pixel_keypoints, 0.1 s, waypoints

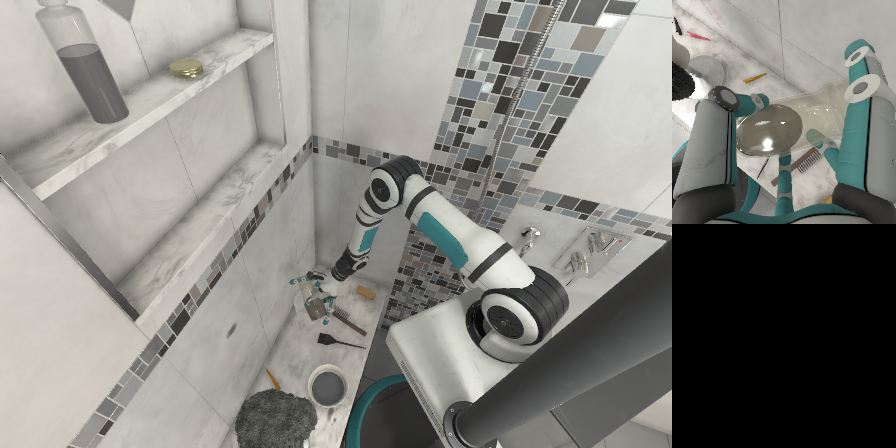R -82 278 1212, -59 67 45, 45 -19 87, 66, tips 0 -41 146, 96 -31 141, 22 32 145, -25 36 146, -89 -29 145. Camera 1400, 3 -68 -74

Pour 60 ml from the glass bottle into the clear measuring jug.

R496592533473625541484615527t499526489i494501504m497484495r514474489l500500500
